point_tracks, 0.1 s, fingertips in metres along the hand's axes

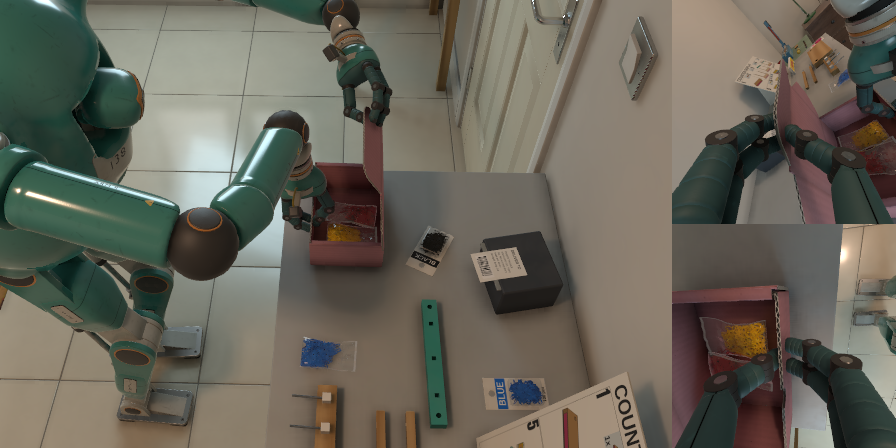R -46 -7 1272, 15 60 78, -99 7 13, 0, tips 0 -7 145, 12 7 146, -12 7 146. L 64 -187 1196, 23 90 -38, -69 42 59, 0, tips 0 8 144, 12 -9 148, -12 -4 146. Base. Camera 1073, 0 -60 -80
0: (298.6, 177.8, 1.178)
1: (315.9, 219.2, 1.271)
2: (305.5, 219.9, 1.274)
3 thumb: (0.000, -0.007, 0.145)
4 index: (0.012, 0.007, 0.146)
5 middle: (-0.012, 0.007, 0.146)
10: (354.7, 63.0, 1.242)
11: (367.0, 120.5, 1.202)
12: (375.1, 114.6, 1.190)
13 thumb: (0.000, 0.008, 0.144)
14 index: (0.012, -0.009, 0.148)
15 middle: (-0.012, -0.004, 0.146)
base: (0.000, 0.000, 0.000)

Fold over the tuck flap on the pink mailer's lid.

0: (298.6, 177.8, 1.178)
1: (316.0, 219.2, 1.271)
2: (305.6, 219.9, 1.274)
3 thumb: (0.000, 0.014, 0.132)
4 index: (0.012, -0.010, 0.137)
5 middle: (-0.012, -0.009, 0.138)
10: (349.4, 70.6, 1.257)
11: (365.9, 125.2, 1.213)
12: (371.8, 118.3, 1.199)
13 thumb: (0.000, -0.013, 0.133)
14 index: (0.012, 0.015, 0.135)
15 middle: (-0.012, 0.010, 0.139)
